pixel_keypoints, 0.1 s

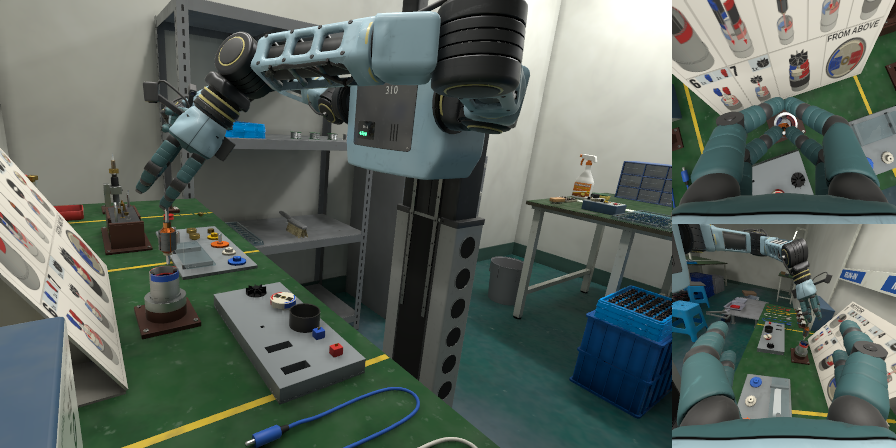R -310 -215 852, 53 32 -79, -81 -10 -58, 112, tips 19 -66 131, 19 66 131, -19 66 131, -19 -66 131. L -259 -47 552, -61 79 7, -23 -27 93, 0, tips 19 7 130, 19 -7 130, -19 -9 131, -19 9 131. Base. Camera 323, 6 -96 -26

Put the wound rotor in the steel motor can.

R350346500390366500330344500 L365361508318456513314461505t500498499i500503499m500504498r500495498 B500500500
